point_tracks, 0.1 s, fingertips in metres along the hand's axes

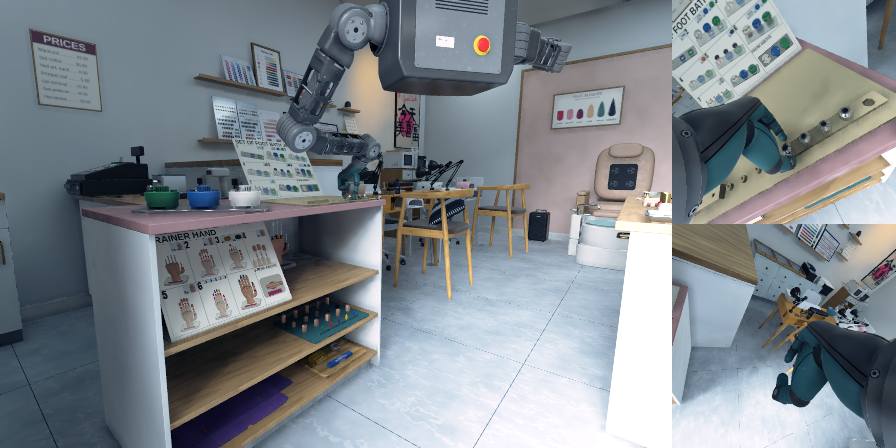R 476 -576 1546, 0 99 15, -24 -15 96, 11, tips 17 29 107, 17 65 108, 7 44 74, -10 40 66. L 55 -117 1423, 0 99 14, 76 9 -65, 17, tips 15 -25 124, 15 -69 126, 6 -44 74, -10 -40 66. Base. Camera 916, 0 -99 -15
0: (442.2, 66.5, 1.528)
1: (442.8, 94.0, 1.531)
2: (439.1, 95.4, 1.561)
3 thumb: (0.017, 0.029, 0.107)
4 index: (0.017, 0.065, 0.108)
5 middle: (0.007, 0.044, 0.074)
6 ring: (-0.010, 0.040, 0.066)
10: (348.5, 165.4, 1.406)
11: (351.7, 195.0, 1.411)
12: (344.8, 194.6, 1.435)
13 thumb: (0.015, -0.025, 0.124)
14 index: (0.015, -0.069, 0.126)
15 middle: (0.006, -0.044, 0.074)
16 ring: (-0.010, -0.040, 0.066)
base: (0.000, 0.000, 0.000)

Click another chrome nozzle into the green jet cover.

0: (442.2, 66.5, 1.528)
1: (442.8, 94.0, 1.531)
2: (439.2, 95.4, 1.561)
3 thumb: (0.017, 0.028, 0.107)
4 index: (0.018, 0.065, 0.108)
5 middle: (0.007, 0.044, 0.073)
6 ring: (-0.010, 0.040, 0.065)
10: (348.4, 165.3, 1.406)
11: (351.0, 194.9, 1.413)
12: (345.4, 194.6, 1.432)
13 thumb: (0.015, -0.030, 0.124)
14 index: (0.015, -0.063, 0.126)
